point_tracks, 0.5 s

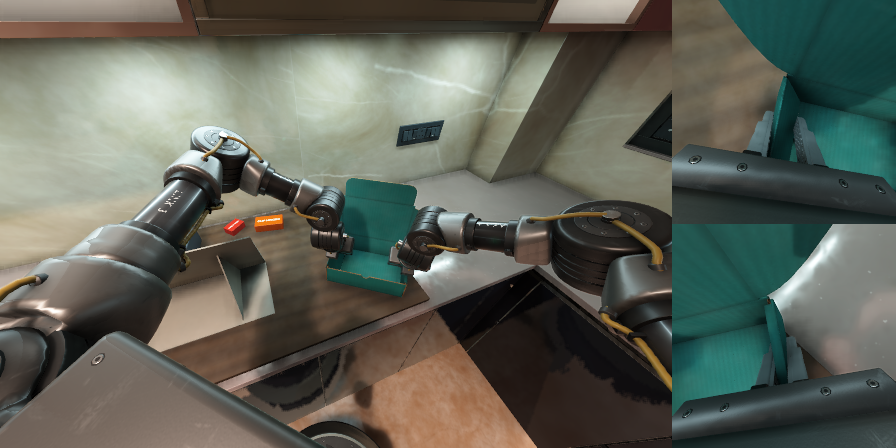R 219 130 722, 14 32 94, 97 16 -20, 9. L 10 82 747, 14 27 95, 97 16 -19, 28. Base. Head 22 42. Camera 615, 0 -75 -67
0: (409.4, 256.6, 0.609)
1: (398.3, 262.4, 0.725)
2: (407.5, 264.2, 0.719)
10: (332.5, 240.5, 0.633)
11: (344.9, 248.8, 0.743)
12: (330.9, 246.2, 0.752)
base: (0.000, 0.000, 0.000)
head: (0.384, 0.732)

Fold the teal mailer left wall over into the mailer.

0: (409.0, 260.4, 0.618)
1: (399.7, 264.2, 0.733)
2: (406.0, 265.4, 0.729)
10: (335.6, 242.6, 0.644)
11: (340.1, 249.7, 0.759)
12: (330.9, 246.8, 0.761)
